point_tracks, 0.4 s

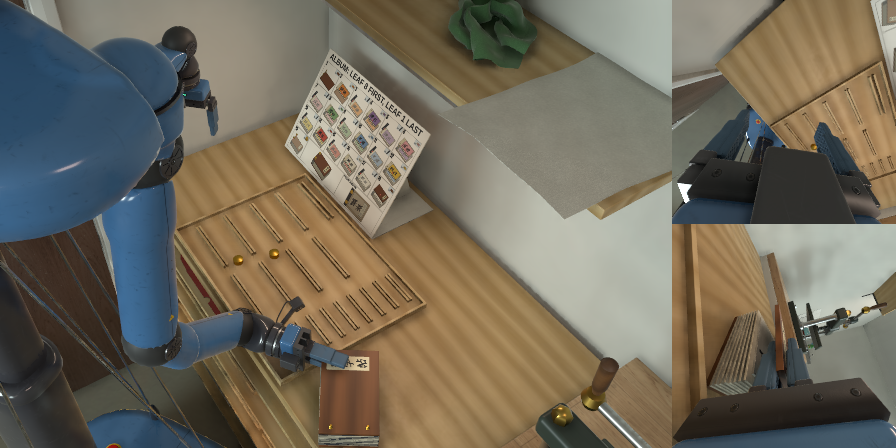R 10 278 1493, 93 29 -22, 1 -60 -80, 13. L -340 -234 1775, -1 70 72, 98 15 -14, 94. Base. Camera 2136, 1 -70 -72
0: (285.1, 342.4, 1.519)
1: (340.0, 365.9, 1.506)
2: (340.2, 358.3, 1.480)
10: (185.0, 82.5, 1.689)
11: (214.9, 127.7, 1.767)
12: (169.2, 121.3, 1.783)
base: (0.000, 0.000, 0.000)

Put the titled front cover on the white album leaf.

0: (280.7, 340.6, 1.521)
1: (335.4, 365.5, 1.513)
2: (335.5, 355.1, 1.477)
10: (185.0, 82.5, 1.689)
11: (214.9, 127.7, 1.767)
12: (169.3, 121.3, 1.783)
